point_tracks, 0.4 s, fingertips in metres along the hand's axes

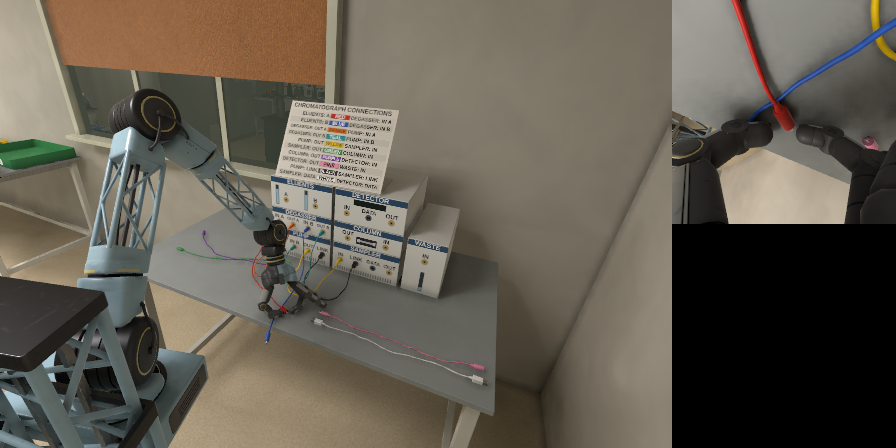R -165 300 1102, 16 98 13, 93 -19 30, 23, tips 0 -24 156, 30 125 157, 0 23 160, -30 123 159. Base. Camera 774, 4 -89 -45
0: (278.6, 278.9, 1.087)
1: (278.8, 315.4, 1.095)
2: (291.6, 311.8, 1.108)
3 thumb: (0.000, -0.024, 0.156)
4 index: (0.030, 0.125, 0.157)
5 middle: (0.000, 0.023, 0.160)
6 ring: (-0.030, 0.123, 0.159)
base: (0.000, 0.000, 0.000)

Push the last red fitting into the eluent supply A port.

0: (277.8, 278.6, 1.082)
1: (280.2, 313.8, 1.102)
2: (290.3, 310.4, 1.113)
3 thumb: (0.000, -0.021, 0.155)
4 index: (0.030, 0.120, 0.161)
5 middle: (0.000, 0.015, 0.156)
6 ring: (-0.030, 0.122, 0.159)
